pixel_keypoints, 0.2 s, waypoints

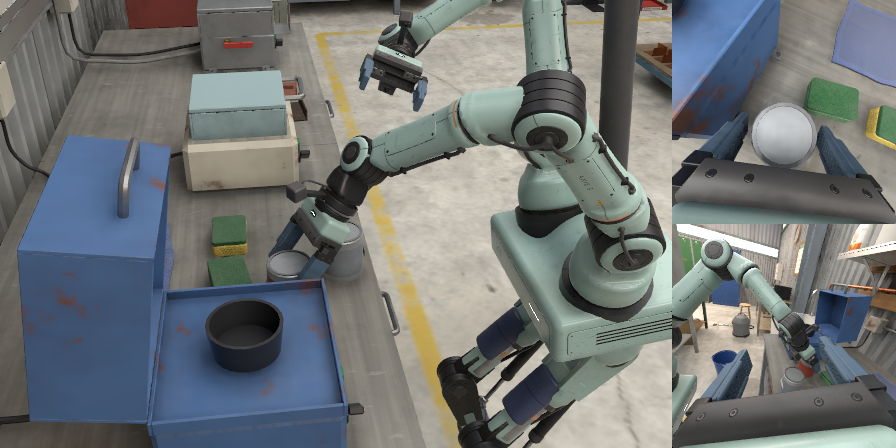R 101 -239 1283, -12 59 -80, -93 -35 -12, 94. L -78 77 1177, -56 79 23, -38 -49 78, 94. Camera 767, 0 -84 -54

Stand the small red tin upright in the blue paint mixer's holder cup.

R558260500 L493477497444544487461584508
